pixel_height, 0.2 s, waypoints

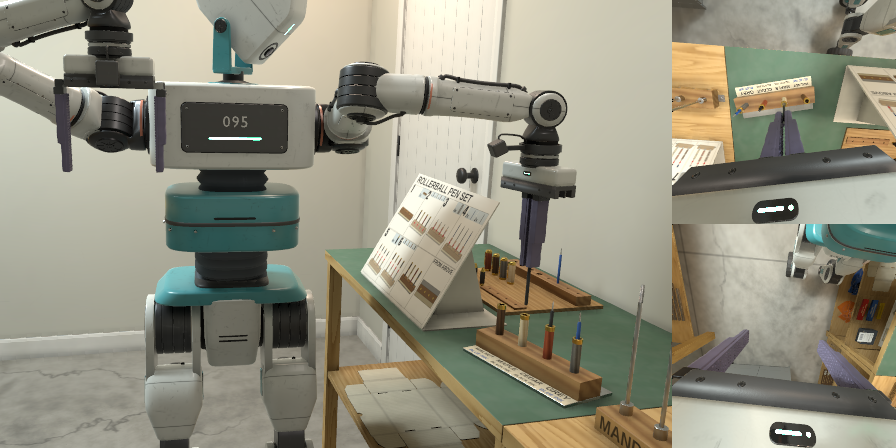R -347 135 1040, 0 100 0, 98 0 20, 128. L 348 288 1111, 0 100 0, -46 0 89, 5. Base. Camera 486, 1 21 98, 100 -3 0

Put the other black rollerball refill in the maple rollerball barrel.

R113163351 L529268181500500500495 B500500500
